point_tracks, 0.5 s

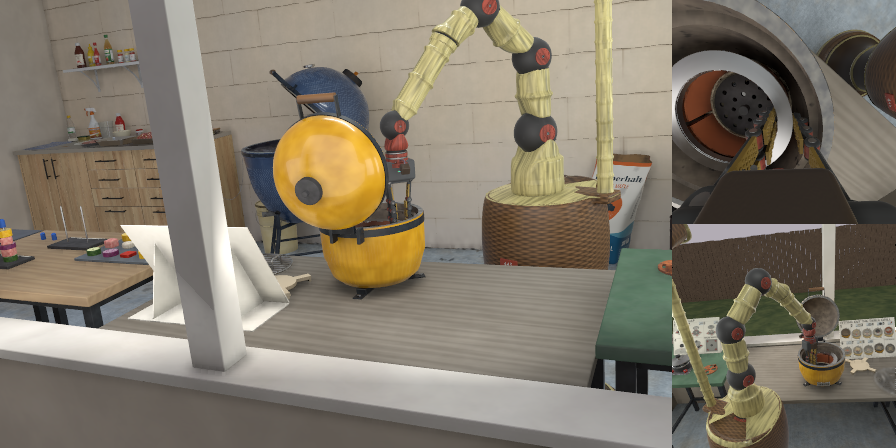R 189 -9 1969, 9 97 24, 97 -14 20, 26. Base. Camera 671, -11 -96 -25
0: (397.2, 179.4, 1.940)
1: (392.4, 221.0, 1.964)
2: (407.6, 218.8, 1.974)
base: (0.000, 0.000, 0.000)

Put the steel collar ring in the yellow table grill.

0: (397.7, 183.0, 1.942)
1: (396.8, 223.9, 1.969)
2: (403.7, 222.9, 1.973)
